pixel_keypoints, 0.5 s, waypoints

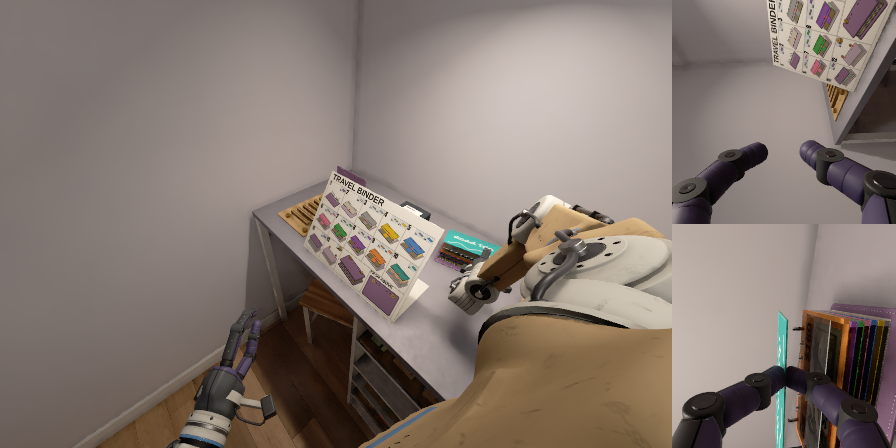R 469 103 799, 61 -34 72, -11 86 50, 0, tips 0 -5 144, 0 5 146. L -154 183 472, 15 -62 77, 0 78 63, 24, tips 0 20 146, 0 -20 147. Base. Head -40 39. Camera 670, 0 -78 -63

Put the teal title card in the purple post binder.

R639571495647545502645553500t500527481i500457465 L386753500420652496415635504t500500500i500500500 B499500500 E501500
